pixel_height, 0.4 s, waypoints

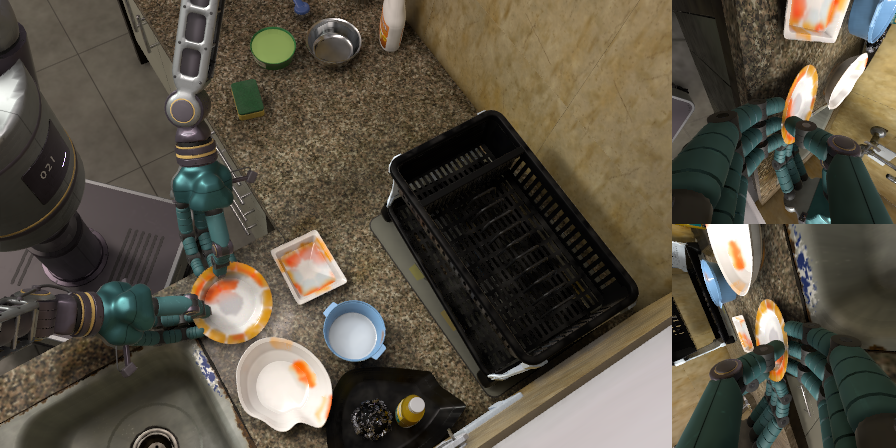R -227 1409 383, 72 67 20, -67 74 -9, 0, tips 0 -13 231, 37 12 234, 0 13 235, -37 8 233. L -190 1398 493, 13 70 -71, 45 -68 -58, 1, tips 0 16 231, 37 -10 233, 0 -14 234, -37 -13 234. Camera 1459, 5 92 39, 100 -5 0

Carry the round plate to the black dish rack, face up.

R195312050500500500500t500525487i500487495m500485493r500488495 L216262060500500500512t500506500i500491501m500495500r500494500
